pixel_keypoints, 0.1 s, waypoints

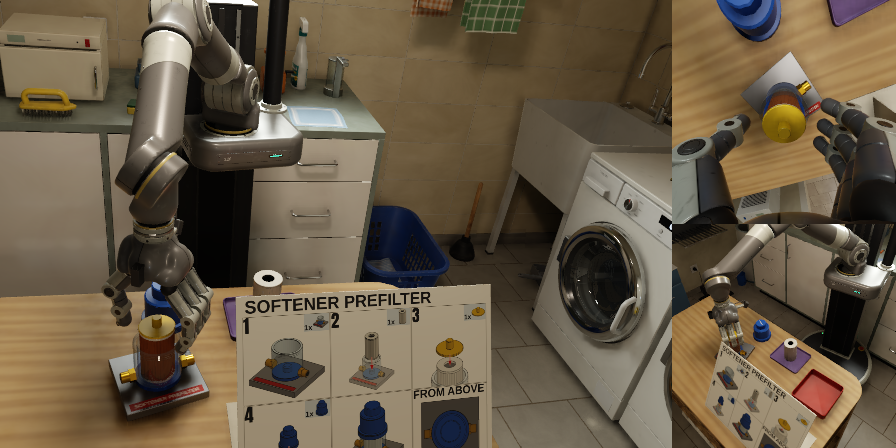R -299 165 1008, -13 86 50, 97 20 -10, 92, tips 0 -59 176, 30 56 178, 0 57 178, -30 56 178. Camera 814, 13 -86 -49

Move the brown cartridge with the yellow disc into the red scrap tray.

R320565508289642506355664507t500500500i500500500m500500500r500501500
